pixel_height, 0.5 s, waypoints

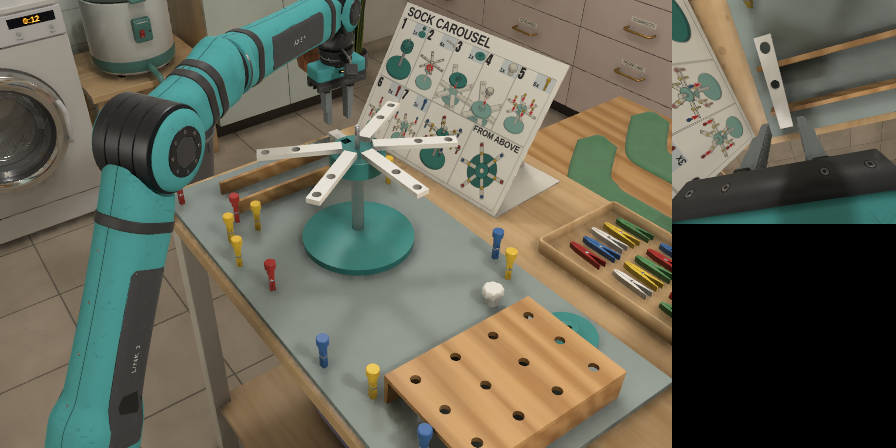R -16 709 1304, 0 100 0, -84 0 -54, 37. Camera 807, -2 61 79, 100 3 0

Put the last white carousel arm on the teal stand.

R337131055500498500500
